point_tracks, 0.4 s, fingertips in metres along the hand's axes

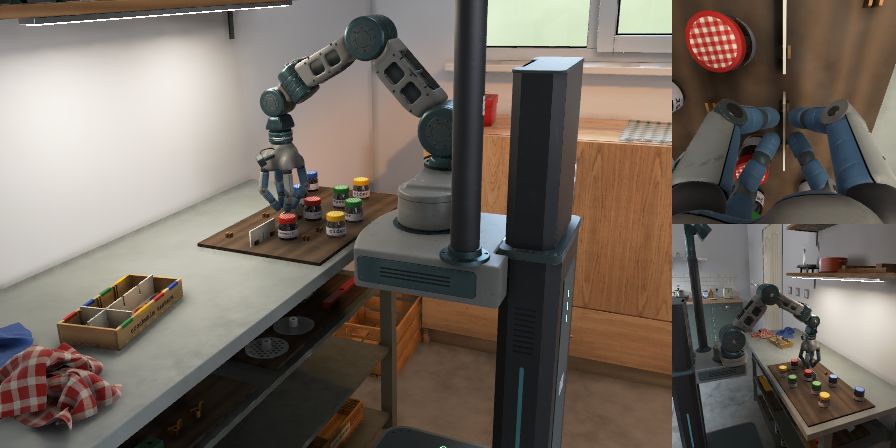R -130 -52 1799, 4 95 32, -31 -29 90, 21, tips 0 -20 157, 20 0 157, 0 20 157, -20 0 157. Base. Camera 592, -3 -95 -32
0: (281.2, 156.5, 1.761)
1: (286.2, 204.6, 1.781)
2: (282.2, 200.3, 1.818)
3 thumb: (0.000, -0.020, 0.157)
4 index: (0.020, 0.000, 0.157)
5 middle: (0.000, 0.020, 0.157)
6 ring: (-0.020, 0.000, 0.157)
base: (0.000, 0.000, 0.000)

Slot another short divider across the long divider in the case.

0: (281.7, 163.8, 1.767)
1: (285.9, 210.8, 1.794)
2: (283.4, 208.0, 1.817)
3 thumb: (0.000, -0.011, 0.157)
4 index: (0.012, 0.000, 0.157)
5 middle: (0.000, 0.013, 0.157)
6 ring: (-0.013, 0.000, 0.157)
